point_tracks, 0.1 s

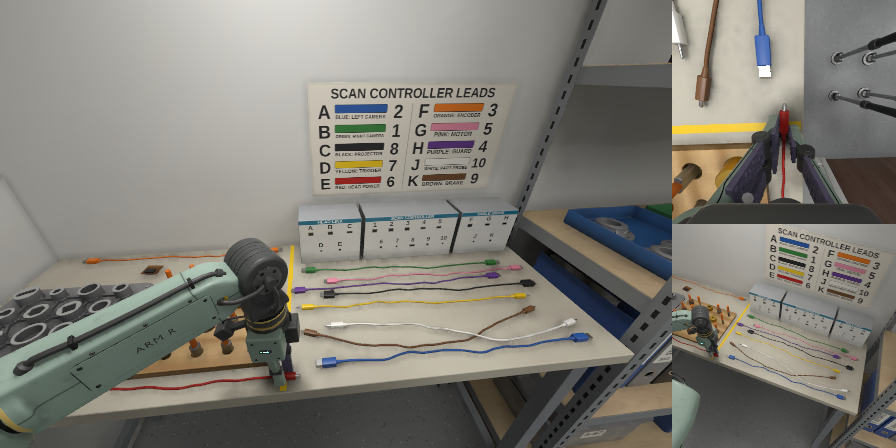R -104 275 489, 3 87 50, 6 49 -87, 11. Base. Camera 490, 0 -87 -49
0: (268.9, 327.5, 0.429)
1: (280.0, 362.9, 0.502)
2: (278.0, 379.1, 0.476)
base: (0.000, 0.000, 0.000)

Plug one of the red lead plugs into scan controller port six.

0: (268.4, 325.4, 0.427)
1: (279.4, 364.0, 0.495)
2: (278.0, 374.5, 0.478)
